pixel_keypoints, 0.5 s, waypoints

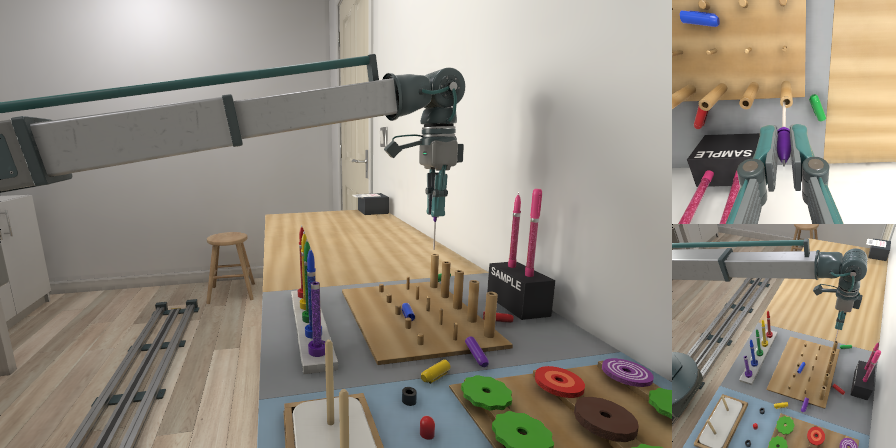R 202 -32 761, 2 98 22, -17 -21 96, 10. Base. Camera 1141, -2 -97 -22

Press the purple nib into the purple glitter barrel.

R537351264538467277535464271 B500500500
